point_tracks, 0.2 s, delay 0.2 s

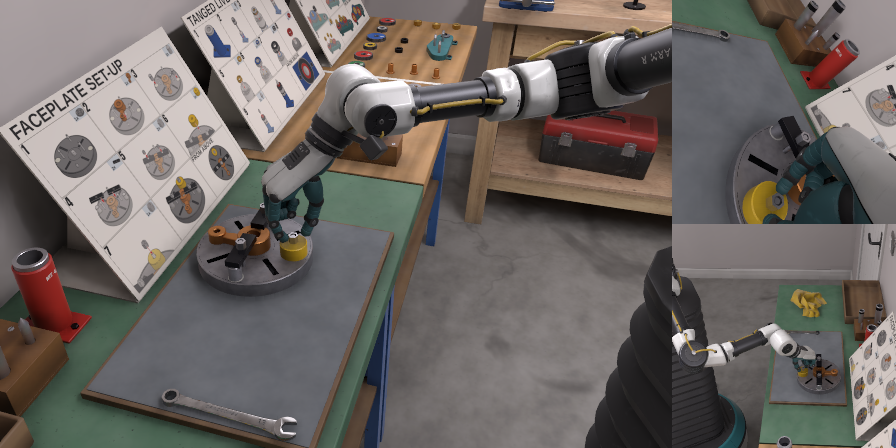R -62 11 932, 1 81 59, -92 24 -31, 9, tips 15 30 124, 16 65 125, 6 43 73, -10 40 65, -21 39 58. Base. Camera 633, 0 -81 -58
0: (289.6, 161.4, 0.861)
1: (302.8, 228.2, 0.937)
2: (284.5, 232.9, 0.928)
3: (0.015, 0.030, 0.124)
4: (0.016, 0.065, 0.125)
5: (0.006, 0.043, 0.073)
6: (-0.010, 0.040, 0.065)
7: (-0.021, 0.039, 0.058)
base: (0.000, 0.000, 0.000)

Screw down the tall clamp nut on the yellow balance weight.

0: (289.0, 161.3, 0.862)
1: (297.8, 225.4, 0.943)
2: (287.5, 235.7, 0.923)
3: (0.015, 0.029, 0.124)
4: (0.016, 0.063, 0.125)
5: (0.006, 0.044, 0.074)
6: (-0.010, 0.041, 0.065)
7: (-0.021, 0.039, 0.060)
